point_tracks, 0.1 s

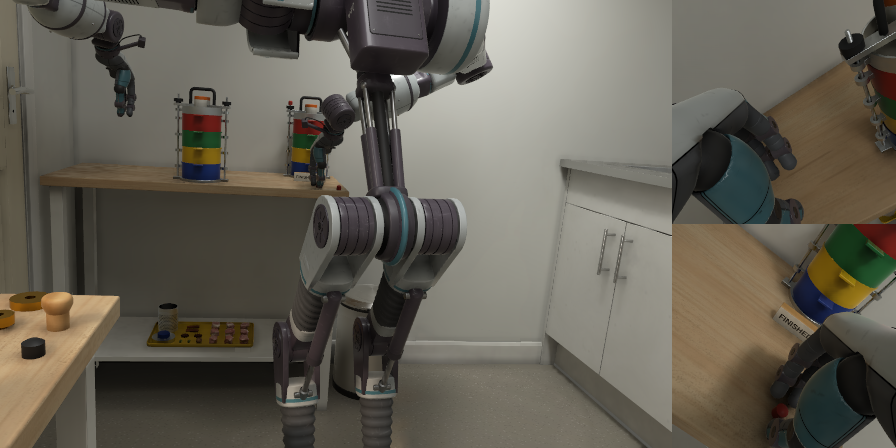R -56 -138 1769, -7 98 20, -23 -21 95, 22, tips 22 37 153, 33 79 155, 9 79 154. L -623 -334 1601, -7 98 20, 14 21 -97, 31, tips 22 -32 153, 34 -84 155, 9 -84 155. Base. Camera 1023, 7 -98 -20
0: (320.0, 142.9, 1.746)
1: (318.9, 181.1, 1.749)
2: (316.4, 179.4, 1.789)
3: (0.022, 0.037, 0.153)
4: (0.033, 0.079, 0.155)
5: (0.009, 0.079, 0.154)
10: (121.5, 66.3, 1.577)
11: (119.8, 108.8, 1.576)
12: (124.1, 108.7, 1.626)
13: (0.022, -0.032, 0.153)
14: (0.034, -0.084, 0.155)
15: (0.009, -0.084, 0.155)
base: (0.000, 0.000, 0.000)

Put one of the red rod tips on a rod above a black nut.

0: (319.9, 143.1, 1.746)
1: (318.7, 181.2, 1.753)
2: (316.6, 179.8, 1.785)
3: (0.022, 0.040, 0.153)
4: (0.033, 0.073, 0.155)
5: (0.009, 0.074, 0.154)
10: (121.5, 66.3, 1.577)
11: (119.8, 108.8, 1.576)
12: (124.1, 108.6, 1.626)
